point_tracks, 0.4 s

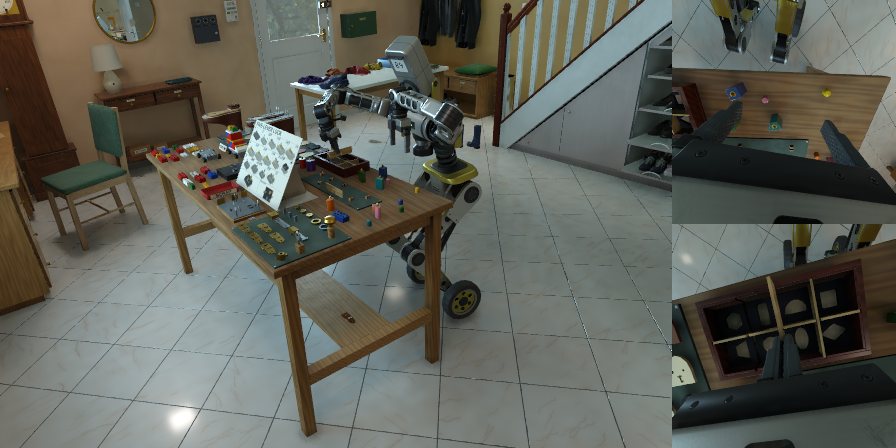R 3 -341 2275, 33 76 57, 54 34 -77, 3. L 262 -320 2004, 8 89 45, 37 39 -84, 110. Base. Camera 1609, -8 -89 -45
0: (327.0, 127.4, 2.207)
1: (334.4, 149.2, 2.283)
2: (337.0, 150.3, 2.266)
10: (398.1, 116.0, 1.950)
11: (406.7, 149.1, 1.949)
12: (391.4, 141.0, 2.059)
base: (0.000, 0.000, 0.000)

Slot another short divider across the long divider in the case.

0: (327.3, 130.4, 2.214)
1: (334.8, 152.3, 2.289)
2: (337.1, 153.2, 2.273)
